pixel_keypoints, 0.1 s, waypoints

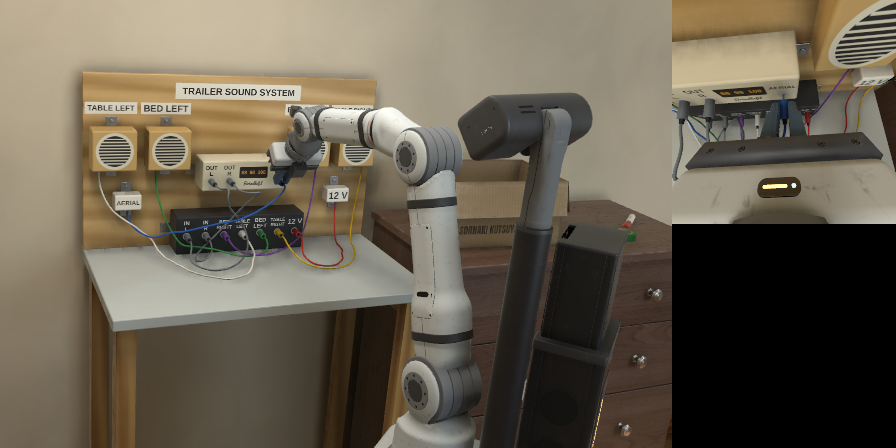R -125 -105 1916, -35 46 81, 91 -5 42, 12. Base. Camera 686, 9 -95 -31

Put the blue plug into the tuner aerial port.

R458387507439428509446427506 B500500500
